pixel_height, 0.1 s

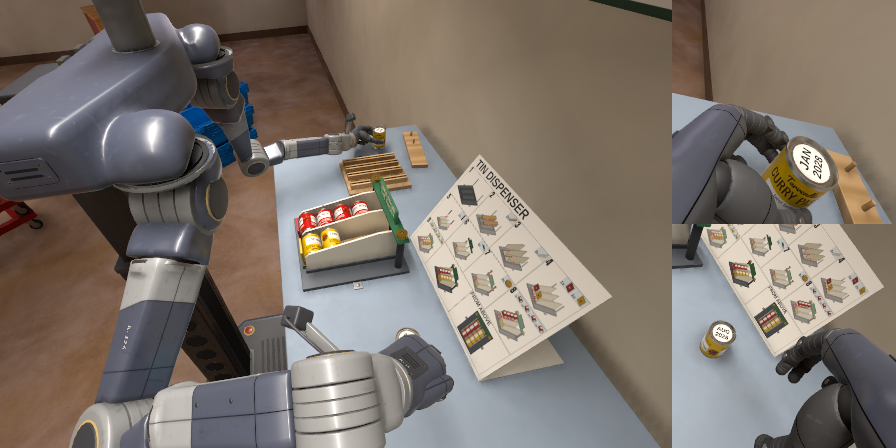R 61 479 170, -1 100 0, 76 1 65, 58, tips 15 10 124, 23 83 125, 7 83 125, -10 40 66, -21 40 60. L 133 669 1185, 91 37 16, 17 0 -98, 47, tips 15 -12 124, 24 -75 125, 6 -75 125, -10 -40 61, -21 -40 55. Base. Camera 720, -4 69 72, 100 5 0

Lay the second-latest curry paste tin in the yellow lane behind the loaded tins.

R397385241500500500501t500500500i500500500m500499500r500500500l500500500 L377130086505505506485t502477497i499512498m500511497r500500498l500500499 B500500500
